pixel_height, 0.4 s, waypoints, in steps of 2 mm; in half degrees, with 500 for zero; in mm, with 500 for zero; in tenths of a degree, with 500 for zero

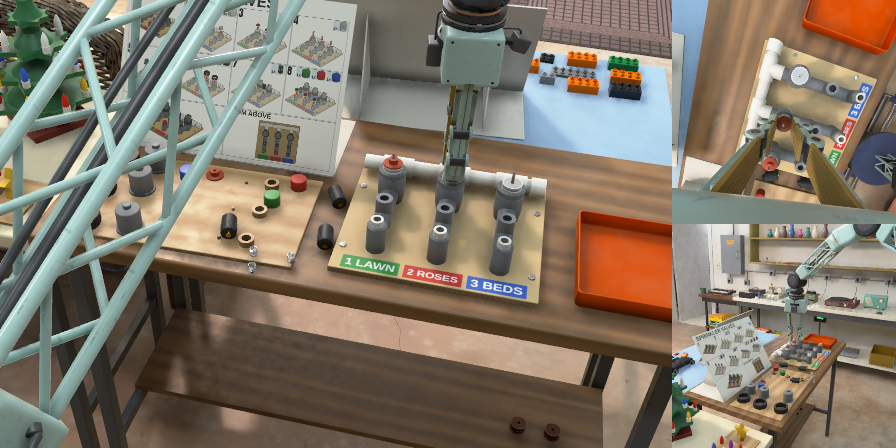R 207 754 1088, 0 100 0, -6 0 -100, 29. Base. Camera 1662, 2 63 77, 100 -3 0

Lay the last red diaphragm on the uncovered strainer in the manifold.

R453150462500500500499 B500500500
